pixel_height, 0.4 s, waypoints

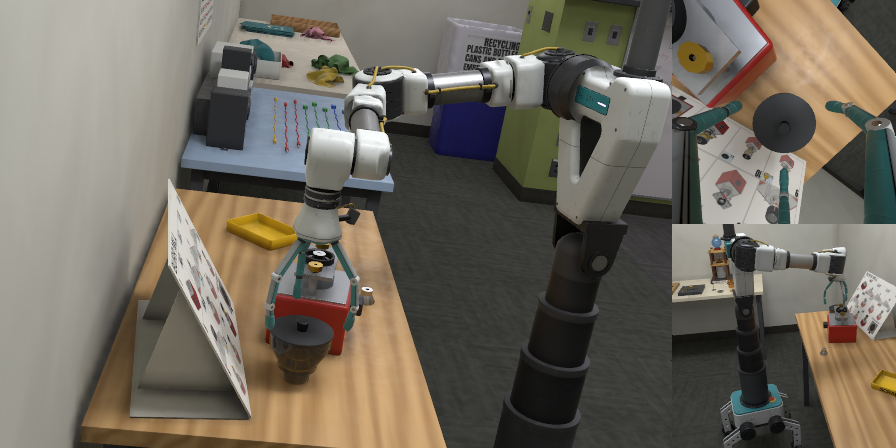R 37 642 1338, 0 100 0, 23 0 -97, 142, tips 0 -77 199, 67 39 200, -67 39 200. Base. Camera 772, 5 33 94, 99 -14 0

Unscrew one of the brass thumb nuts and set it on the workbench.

R305309137500500500501t500500500i500500500m500500500 B500500500
